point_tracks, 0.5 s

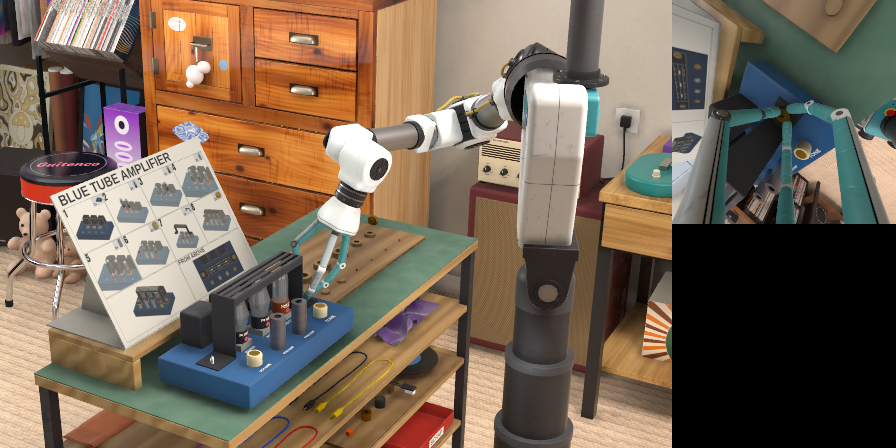R -63 134 2155, -42 88 24, 81 48 -35, 16, tips 0 -13 197, 14 3 198, -10 12 199. Base. Camera 992, 1 -93 -37
0: (328.6, 237.6, 2.126)
1: (296.2, 285.9, 2.162)
2: (310.6, 294.9, 2.149)
3: (0.000, -0.013, 0.197)
4: (0.014, 0.003, 0.198)
5: (-0.010, 0.012, 0.199)
base: (0.000, 0.000, 0.000)

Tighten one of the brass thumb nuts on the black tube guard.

0: (326.8, 238.2, 2.125)
1: (297.7, 287.9, 2.160)
2: (305.3, 293.5, 2.151)
3: (0.000, -0.002, 0.193)
4: (-0.008, -0.002, 0.191)
5: (0.000, -0.007, 0.192)
